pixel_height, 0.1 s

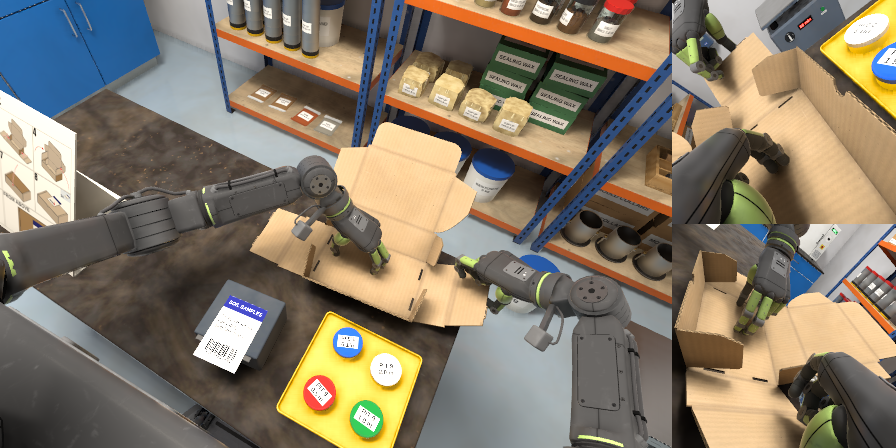R 310 636 321, -14 98 17, -62 -21 76, 30, tips 15 15 107, 16 78 107, 6 44 75, -10 40 66, -21 39 59. L 94 686 407, 1 100 1, -92 1 38, 73, tips 15 -2 124, 24 -91 125, 6 -91 125, -10 -40 66, -21 -39 60. Base. Camera 702, 6 81 59, 100 -7 0

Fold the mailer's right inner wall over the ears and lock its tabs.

R462276093499500500499t500501499i500500501m499500500r500501500l500500500 L353260009500500502503t500500501i500500500m500494501r500501499l499500499 B500500500
